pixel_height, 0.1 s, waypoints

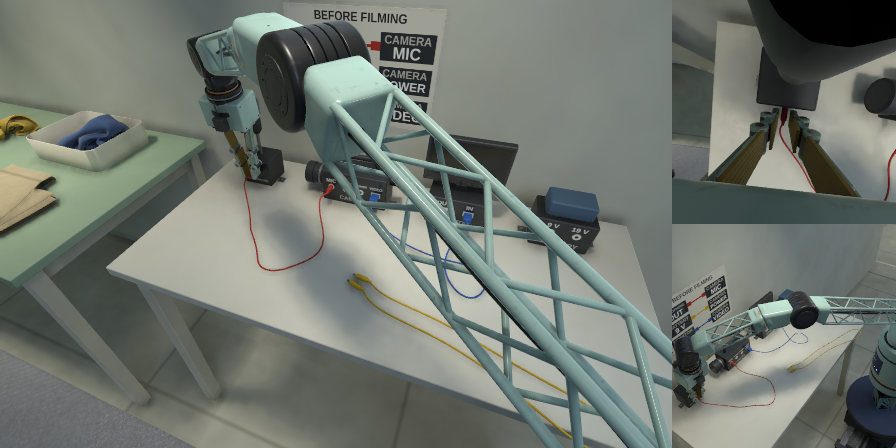R -273 562 904, 5 99 13, 93 0 -37, 21. Base. Camera 631, -2 66 75, 100 3 0

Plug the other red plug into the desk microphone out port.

R249168071501501500501 B500500500
